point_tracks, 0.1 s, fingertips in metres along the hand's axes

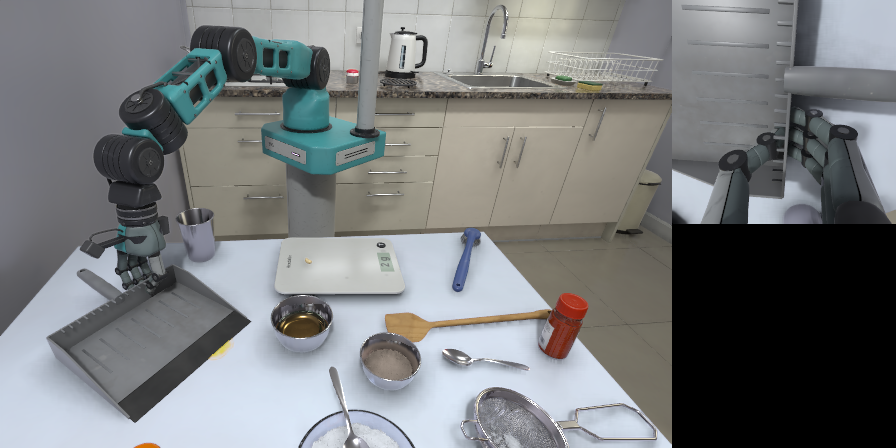R -332 110 665, -6 93 37, -91 -20 37, 0, tips 0 -4 120, 19 10 123, 0 8 122, -19 7 122. Camera 465, 3 -87 -50
0: (138.2, 222.1, 0.621)
1: (151.2, 286.7, 0.661)
2: (143.0, 283.7, 0.669)
3 thumb: (0.000, -0.004, 0.120)
4 index: (0.019, 0.010, 0.123)
5 middle: (0.000, 0.008, 0.122)
6 ring: (-0.019, 0.007, 0.122)

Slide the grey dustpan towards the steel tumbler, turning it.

0: (131.9, 220.9, 0.623)
1: (147.1, 284.7, 0.666)
2: (137.5, 282.7, 0.670)
3 thumb: (0.000, 0.016, 0.108)
4 index: (0.019, -0.004, 0.117)
5 middle: (0.000, -0.002, 0.118)
6 ring: (-0.019, -0.001, 0.119)
